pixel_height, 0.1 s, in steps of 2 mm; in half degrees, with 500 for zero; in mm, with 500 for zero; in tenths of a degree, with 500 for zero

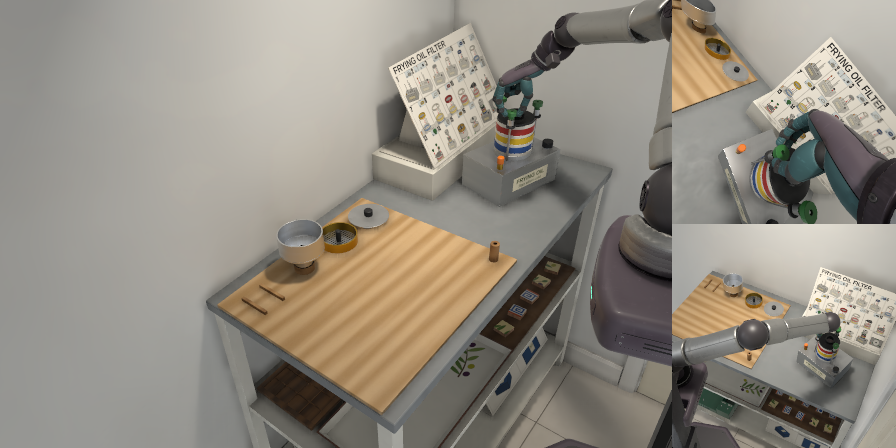R 401 656 1344, 0 100 -1, -93 1 38, 18, tips 16 29 124, 23 62 124, 6 63 125, -10 41 57, -21 41 52. Base. Camera 1769, -5 59 81, 100 8 0

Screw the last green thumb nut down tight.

R511110556501565500485t500511497i500498499m500496498r499501499l500500500 B500500500
